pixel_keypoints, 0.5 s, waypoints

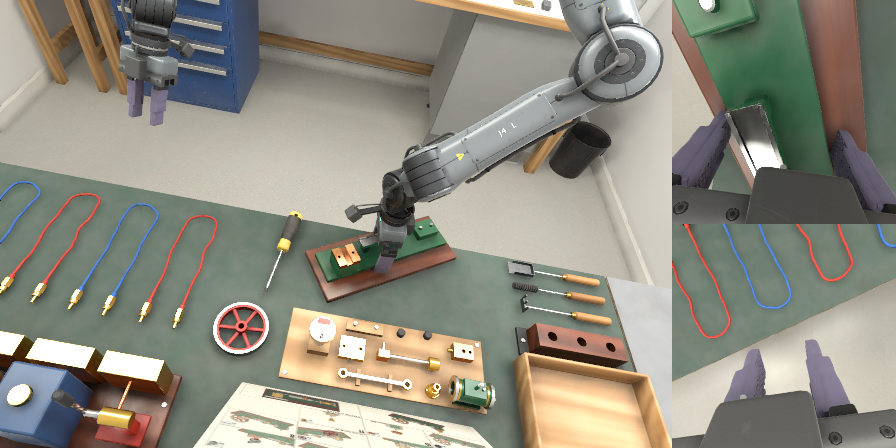R -386 -222 824, -28 84 47, -92 -38 14, 40. L 101 55 914, -13 60 79, -4 79 -61, 94. Base. Camera 768, 13 -60 -79

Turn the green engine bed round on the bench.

R314245498323343498298328498 L555494479534569486551519477
